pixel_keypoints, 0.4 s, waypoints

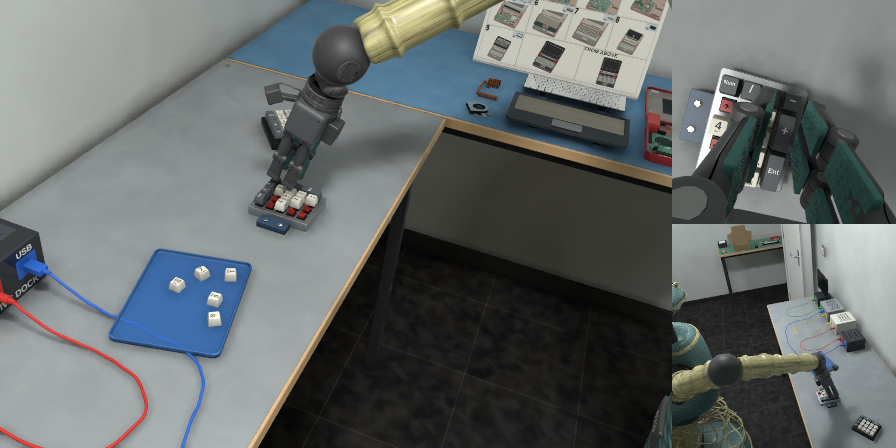R -81 -93 1129, -38 67 64, 37 -52 77, 25. Camera 670, 10 -80 -60

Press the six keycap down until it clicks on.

R478356517445443516456424516
